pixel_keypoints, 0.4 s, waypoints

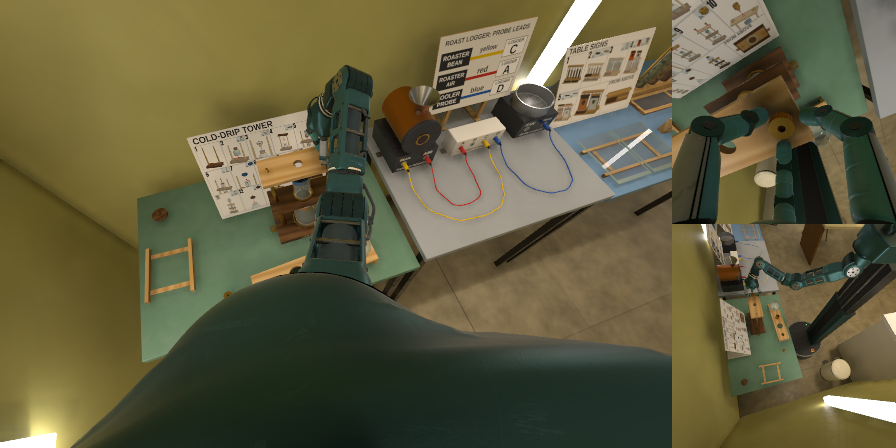R -22 -196 799, 0 48 88, 77 56 -31, 39, tips 0 -28 153, 24 14 153, -24 14 152. Base. Camera 1661, 0 -47 -88

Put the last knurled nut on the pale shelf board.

R490335490481379495501398488t500492500i507504500m493504500 B500500500
